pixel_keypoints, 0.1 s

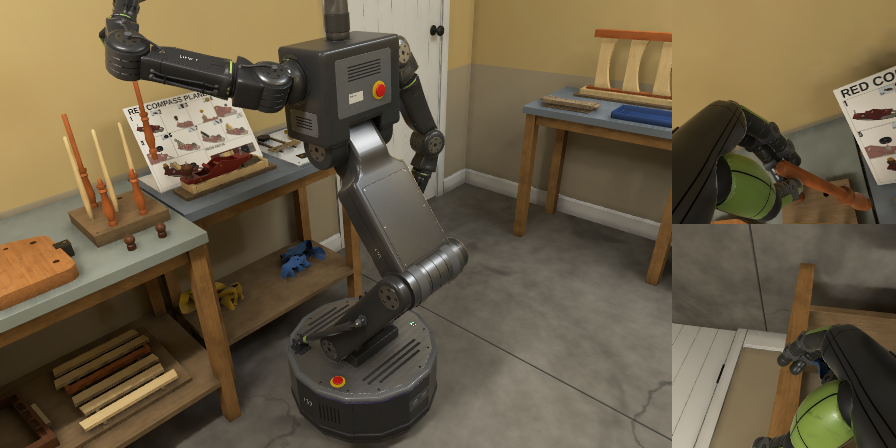R 208 -5 1964, -13 -50 85, -13 86 49, 70, tips 15 5 124, 24 89 125, 6 90 126, -10 40 66, -22 39 60. L -593 -464 1450, 8 87 49, 87 18 -46, 3, tips 15 -36 124, 24 -59 126, 6 -50 124, -10 -43 56, -22 -42 51. Base. Camera 1443, -7 -88 -48

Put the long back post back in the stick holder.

R559521500554483501550509499t500500500i500500500m500500500r500500500l500500500 L272203504286269505283269502t502493498i498507498m500501499r500500500l500500500 B500500500
